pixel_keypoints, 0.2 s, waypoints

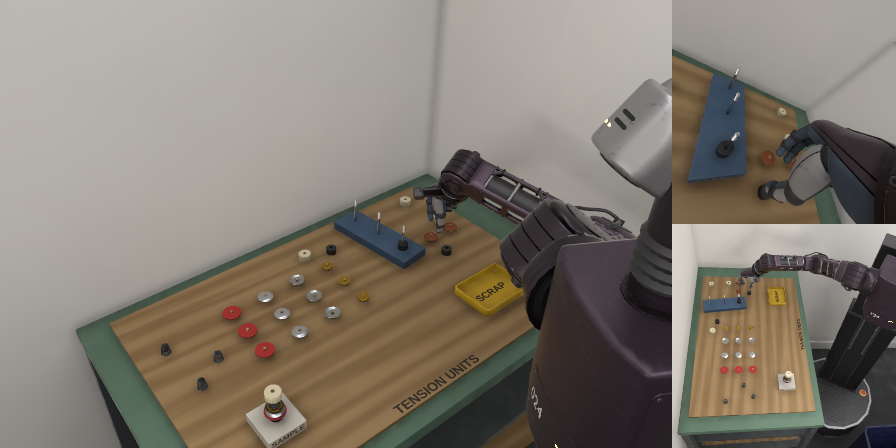R 208 -5 1276, 1 81 58, -8 -58 81, 30, tips 13 18 104, 20 60 105, 5 61 105, -9 34 55, -18 32 49. Base. Camera 837, -2 -81 -58

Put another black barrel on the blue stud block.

R615438514611521516607502511t500501500i500500500m500500500r500500501l500501501 B500500500
